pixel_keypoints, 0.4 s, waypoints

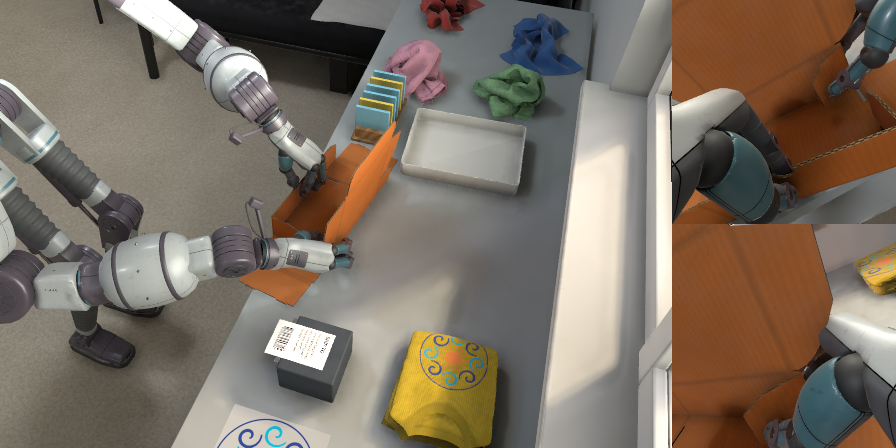R -6 39 1381, 40 -17 90, 87 37 -31, 32, tips 22 31 153, 30 83 155, 5 83 154. L -77 -85 1475, 0 67 75, -94 -24 22, 0, tips 21 -45 152, 29 -61 154, 7 -65 153. Base. Camera 1830, 0 -66 -75

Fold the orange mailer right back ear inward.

R462564473478538475496551476t500500500i500500500m500501500 L464393505463448504470451505t503481494i500513494m500505497 B500500500
